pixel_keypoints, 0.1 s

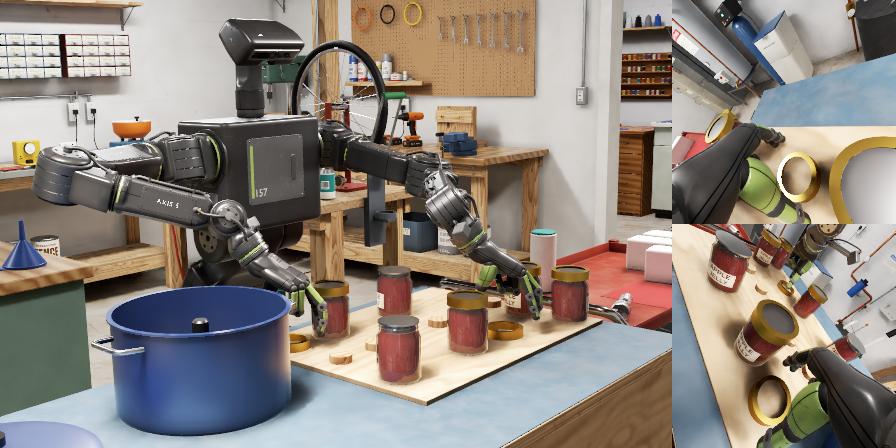R -83 183 1581, 3 99 16, 99 0 -17, 96, tips 15 -11 123, 24 104 125, 6 104 125, -10 40 66, -22 39 59. L 312 164 1620, 2 98 17, -100 1 7, 96, tips 15 11 123, 24 -104 125, 7 -105 126, -9 -40 66, -21 -39 60. Base. Camera 1383, -3 -98 -17

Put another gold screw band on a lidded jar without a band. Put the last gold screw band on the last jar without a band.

R451552500423648500485650500t500500500i500500500m500501500r500500500l500500500 L667537500635631500697631500i500500500m500500500r500500500l499500500 B500500500
